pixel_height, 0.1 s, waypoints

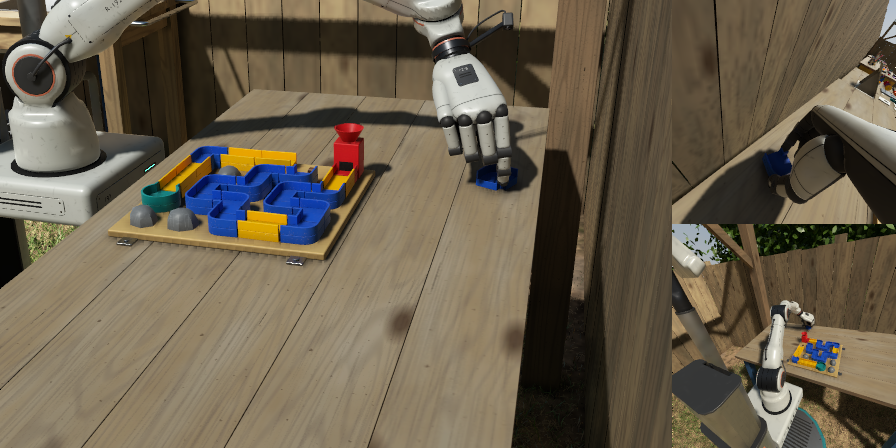R 266 513 1346, 25 97 3, 10 0 -99, 29, tips 21 32 177, 21 102 178, 9 62 105, -14 57 94, -30 55 85. Base. Camera 545, 0 42 91, 100 1 0

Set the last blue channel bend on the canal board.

R487136085500511500484t501511498i501488498m500500495r500500496l501501496 B500501500
